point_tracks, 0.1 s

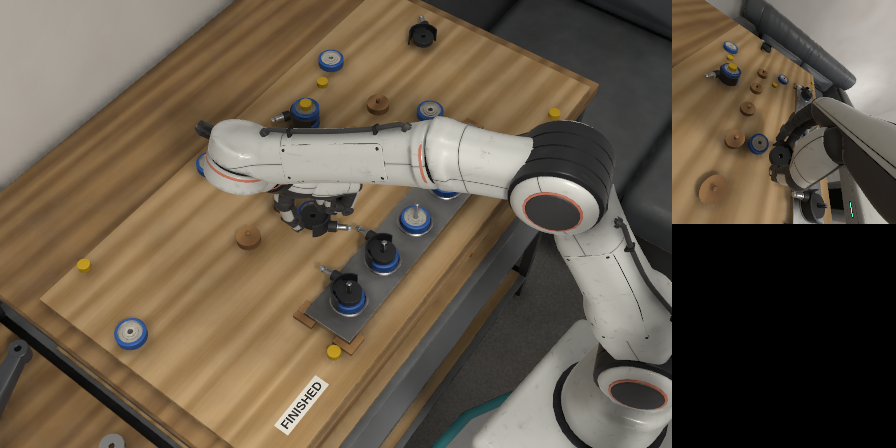R -36 -21 1362, 0 58 81, 76 -52 37, 43, tips 21 34 177, 33 98 178, 9 99 178, -14 59 80, -31 59 73. Base. Camera 1190, -1 -58 -82
0: (311.1, 162.3, 1.264)
1: (297.5, 219.9, 1.350)
2: (327.6, 199.7, 1.373)
3: (0.021, 0.034, 0.177)
4: (0.033, 0.098, 0.178)
5: (0.009, 0.099, 0.178)
6: (-0.014, 0.059, 0.080)
7: (-0.031, 0.059, 0.073)
base: (0.000, 0.000, 0.000)

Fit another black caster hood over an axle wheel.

0: (324.8, 155.2, 1.266)
1: (316.8, 212.4, 1.353)
2: (334.1, 193.0, 1.376)
3: (0.022, 0.049, 0.174)
4: (0.033, 0.091, 0.177)
5: (0.008, 0.090, 0.175)
6: (-0.015, 0.060, 0.080)
7: (-0.030, 0.059, 0.072)
